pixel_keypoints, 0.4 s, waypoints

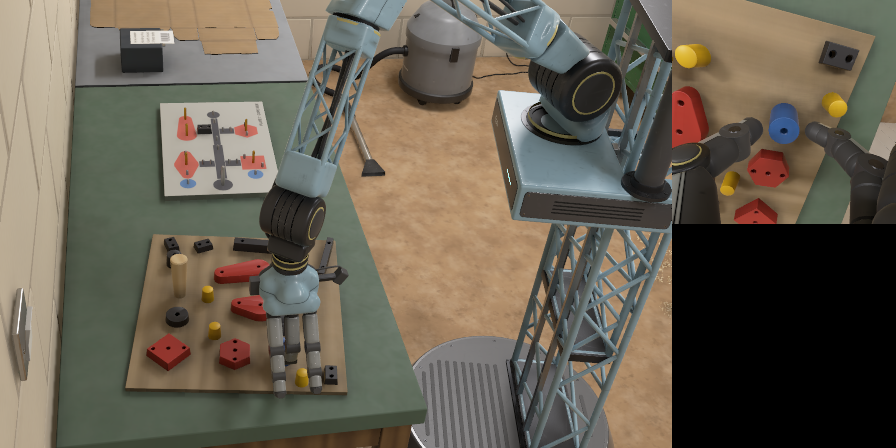R -90 204 1552, -8 79 61, 22 61 -76, 44, tips 0 -35 176, 30 122 160, 0 33 178, -30 123 158. Base. Camera 2031, 9 -79 -61

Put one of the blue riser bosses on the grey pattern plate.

R451601503445658502450694504t500501500i500503498m500499500r500501500 B500500500
